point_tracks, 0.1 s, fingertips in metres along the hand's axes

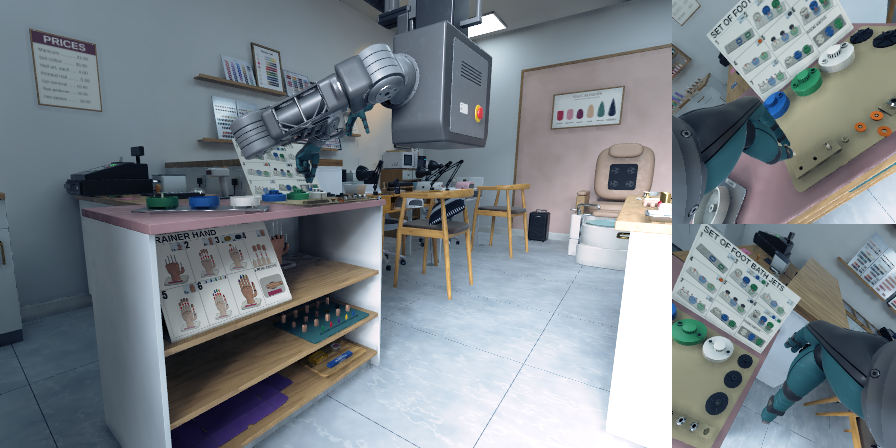R 96 -419 1568, 0 99 15, -76 -9 65, 96, tips 15 -12 123, 21 106 124, 4 106 125, -13 107 122. L -97 -163 1251, 0 99 14, 69 10 -71, 0, tips 14 -39 125, 16 -55 126, 7 -44 69, -10 -41 61. Base. Camera 916, 0 -99 -15
0: (356.3, 103.6, 1.550)
1: (366.5, 130.0, 1.531)
2: (346.2, 132.0, 1.606)
3 thumb: (0.015, -0.012, 0.123)
4 index: (0.021, 0.106, 0.124)
5 middle: (0.004, 0.106, 0.125)
6 ring: (-0.013, 0.107, 0.122)
10: (308.1, 144.4, 1.234)
11: (310.1, 178.2, 1.244)
12: (306.5, 178.1, 1.258)
13 thumb: (0.014, -0.039, 0.125)
14 index: (0.016, -0.055, 0.126)
15 middle: (0.007, -0.044, 0.069)
16 ring: (-0.010, -0.041, 0.061)
base: (0.000, 0.000, 0.000)

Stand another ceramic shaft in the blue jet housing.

0: (356.2, 103.6, 1.550)
1: (366.4, 130.0, 1.530)
2: (346.1, 132.0, 1.605)
10: (295.3, 139.7, 1.208)
11: (297.4, 174.2, 1.217)
12: (293.9, 174.2, 1.231)
13 thumb: (0.016, -0.046, 0.122)
14 index: (0.017, -0.048, 0.124)
